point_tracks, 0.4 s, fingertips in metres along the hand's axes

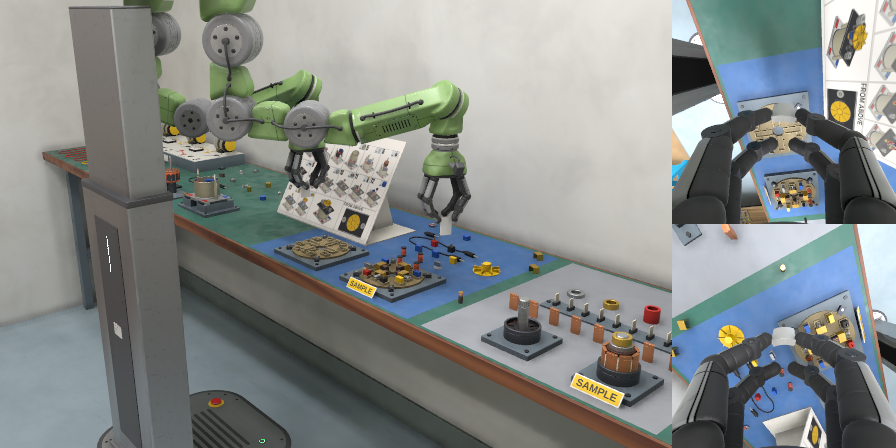R 242 -22 1600, 1 95 30, -96 9 -25, 23, tips 19 -20 147, 18 20 147, -18 11 144, -18 -12 144. L -75 -109 1894, 2 95 30, 88 -16 45, 24, tips 19 19 147, 18 -20 147, -18 -14 145, -18 13 145. Base. Camera 641, -2 -95 -30
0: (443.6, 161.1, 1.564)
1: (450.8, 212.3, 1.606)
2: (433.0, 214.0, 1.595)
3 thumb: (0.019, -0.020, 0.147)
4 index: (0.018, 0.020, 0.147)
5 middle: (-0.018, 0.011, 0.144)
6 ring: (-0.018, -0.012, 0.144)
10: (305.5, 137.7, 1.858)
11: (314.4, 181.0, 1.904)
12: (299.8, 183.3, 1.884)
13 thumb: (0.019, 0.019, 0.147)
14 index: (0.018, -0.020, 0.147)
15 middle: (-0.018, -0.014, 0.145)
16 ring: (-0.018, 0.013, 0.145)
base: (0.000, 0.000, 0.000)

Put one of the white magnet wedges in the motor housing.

0: (443.4, 161.0, 1.564)
1: (447.6, 212.5, 1.604)
2: (436.0, 213.6, 1.597)
3 thumb: (0.019, -0.013, 0.145)
4 index: (0.018, 0.009, 0.143)
10: (305.4, 137.7, 1.858)
11: (311.8, 181.4, 1.901)
12: (302.2, 182.8, 1.888)
13 thumb: (0.019, 0.014, 0.145)
14 index: (0.018, -0.013, 0.145)
16 ring: (-0.018, 0.014, 0.145)
base: (-0.043, 0.122, 0.001)
